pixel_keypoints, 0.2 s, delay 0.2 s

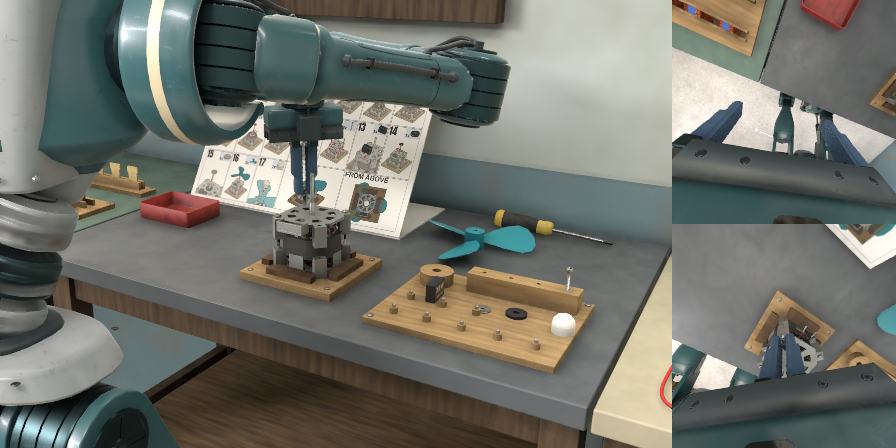R -48 -59 1151, 0 95 31, 96 -9 26, 7. L -418 -189 1142, -1 95 32, 93 12 -33, 110. Base. Camera 435, 1 -95 -32

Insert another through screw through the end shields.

R466334503461451504474450502 L215190500
